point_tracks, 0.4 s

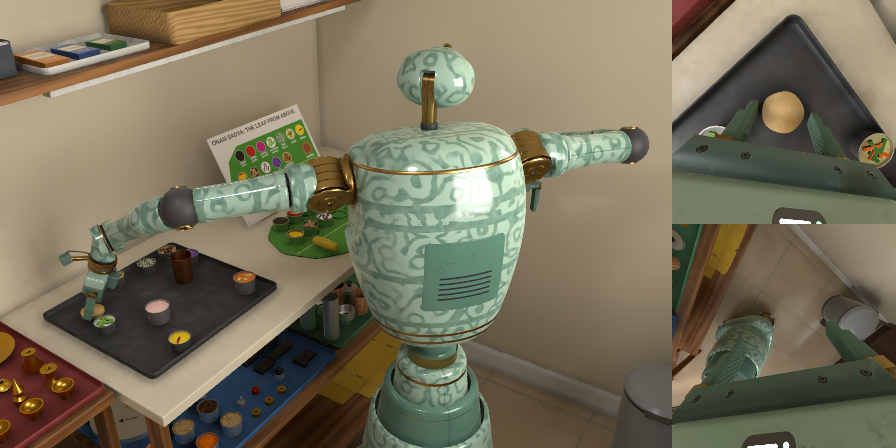R 527 -42 1947, 3 88 47, 97 -14 21, 110. L -619 209 1684, -32 84 43, -3 -47 88, 70. Base. Camera 994, -3 -88 -47
0: (517.9, 171.3, 1.891)
1: (493.5, 211.8, 1.933)
2: (533.7, 205.7, 1.961)
10: (99.9, 266.8, 1.632)
11: (97.1, 295.1, 1.724)
12: (86.6, 315.4, 1.645)
base: (0.000, 0.000, 0.000)

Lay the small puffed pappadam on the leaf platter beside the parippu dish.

0: (518.1, 171.3, 1.891)
1: (493.7, 211.8, 1.934)
2: (533.8, 205.7, 1.961)
10: (100.4, 268.8, 1.634)
11: (97.5, 297.0, 1.726)
12: (87.0, 317.3, 1.647)
